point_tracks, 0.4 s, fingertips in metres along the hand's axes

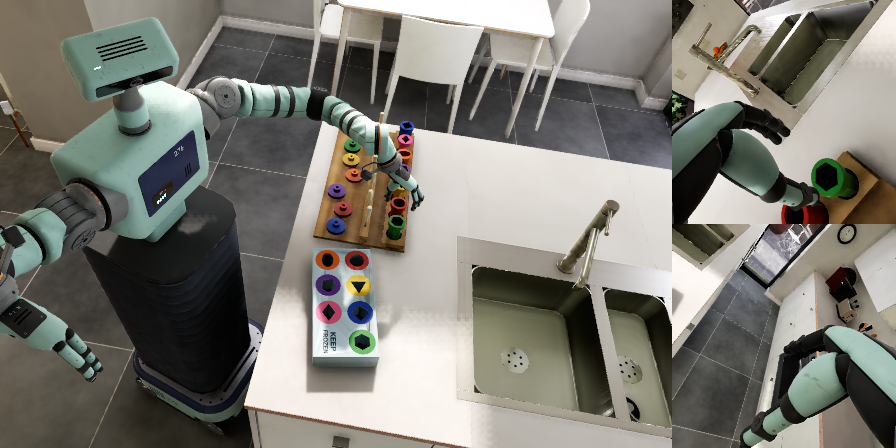R -366 174 672, -7 63 77, 89 39 -24, 81, tips 13 -10 103, 18 89 104, 3 90 105. L 175 -59 1342, -7 63 77, -95 -29 14, 60, tips 13 -3 105, 20 -75 106, 5 -76 105. Base. Camera 1160, 8 -63 -77
0: (28.8, 307.8, 0.579)
1: (37.1, 335.3, 0.684)
2: (93.5, 369.1, 0.660)
3 thumb: (0.013, -0.010, 0.103)
4 index: (0.018, 0.089, 0.104)
5 middle: (0.003, 0.090, 0.105)
10: (408.2, 169.4, 1.249)
11: (385.6, 197.0, 1.348)
12: (414.2, 205.3, 1.336)
13 thumb: (0.013, -0.003, 0.105)
14 index: (0.020, -0.075, 0.106)
15 middle: (0.005, -0.076, 0.105)
base: (0.000, 0.000, 0.000)

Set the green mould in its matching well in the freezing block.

0: (28.6, 308.0, 0.579)
1: (37.0, 335.5, 0.684)
2: (93.4, 369.3, 0.660)
10: (407.0, 181.8, 1.295)
11: (385.2, 207.7, 1.393)
12: (413.0, 215.8, 1.381)
